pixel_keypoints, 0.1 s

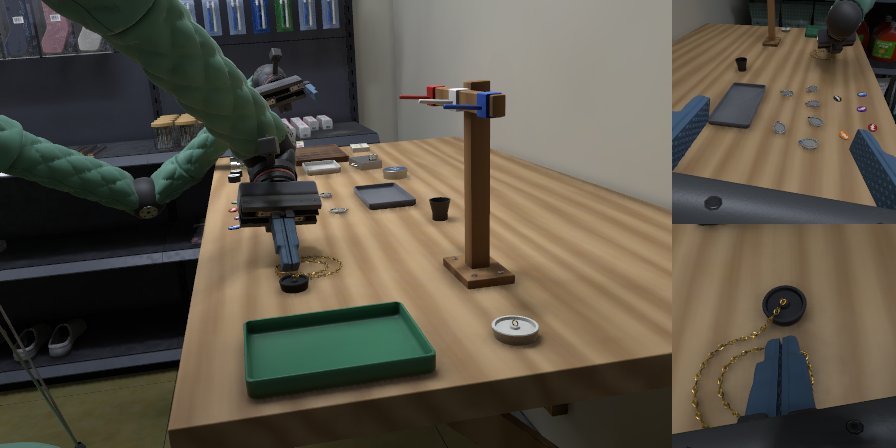R -62 49 796, 21 81 -55, -96 5 -29, 1. L -103 -274 1356, 32 44 -84, -92 34 -18, 110. Camera 281, -7 -96 -27

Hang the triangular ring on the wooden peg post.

R440453500462555496443555495 L441300500427332500480306500
